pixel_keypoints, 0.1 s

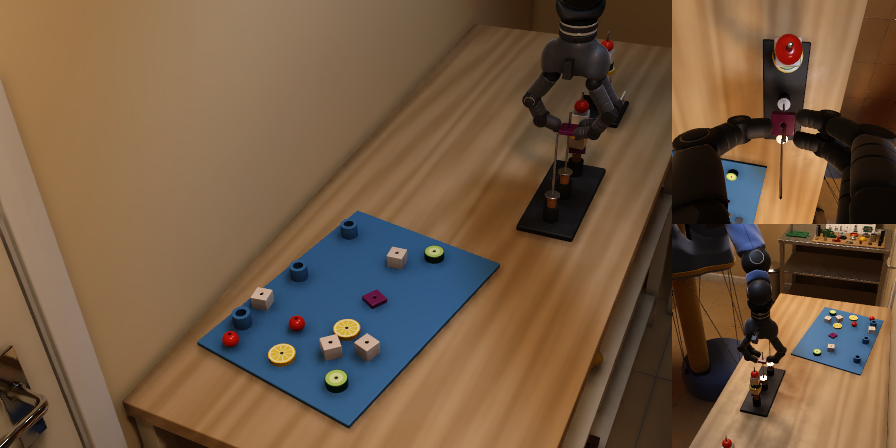R 406 -162 1458, 8 81 58, 88 22 -43, 25, tips 0 -25 159, 15 23 160, -15 23 160. Base. Camera 897, -8 -81 -58

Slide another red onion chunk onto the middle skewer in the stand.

R734298517719387514736392518t500502499i500498499m500498499 B500500500
